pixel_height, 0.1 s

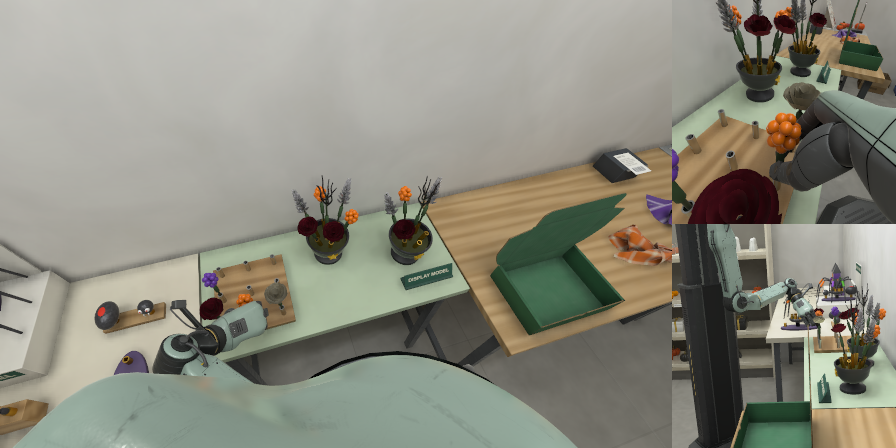R -237 828 326, -16 87 48, 94 -2 35, 0, tips 20 42 149, 22 69 151, 8 53 90, -14 49 80. Base. Head 33 53. Camera 936, 0 80 60, 100 0 0

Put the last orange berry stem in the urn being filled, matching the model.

R249310108500500500499t500506497i501494497m500499497r500500497 B500500500
